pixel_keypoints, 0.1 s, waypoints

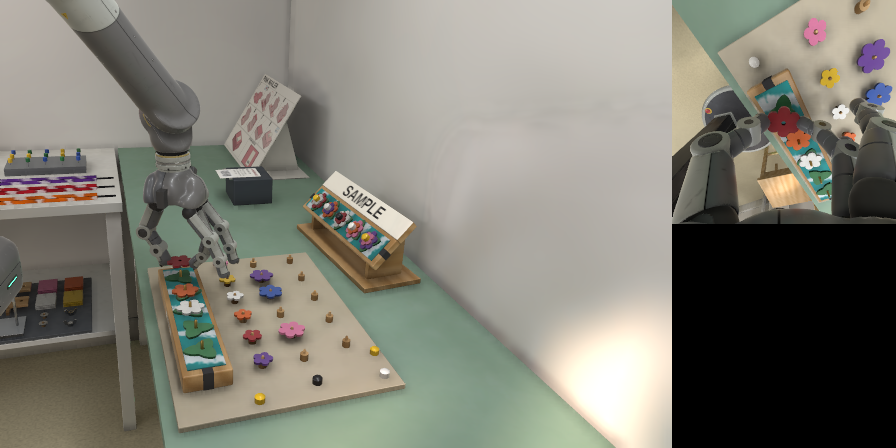R -295 62 1112, -4 93 38, 99 9 -12, 35, tips 0 -31 175, 30 94 176, 0 27 177, -30 95 176. Base. Camera 585, 7 -92 -38

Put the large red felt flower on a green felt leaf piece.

R340469505334556504354558506t500507498i500500500m500490497r500500500 B499500500
